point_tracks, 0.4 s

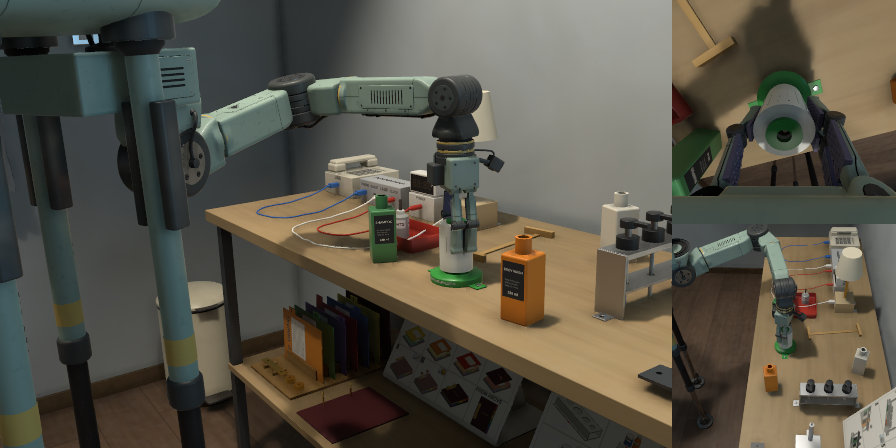R 210 24 1221, 5 97 25, 22 24 -95, 56. Camera 1166, -5 -97 -25
0: (454.7, 169.5, 1.191)
1: (447.1, 231.6, 1.257)
2: (463.6, 242.7, 1.185)

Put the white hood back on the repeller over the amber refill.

0: (454.7, 170.6, 1.191)
1: (464.6, 233.5, 1.246)
2: (445.2, 242.7, 1.197)
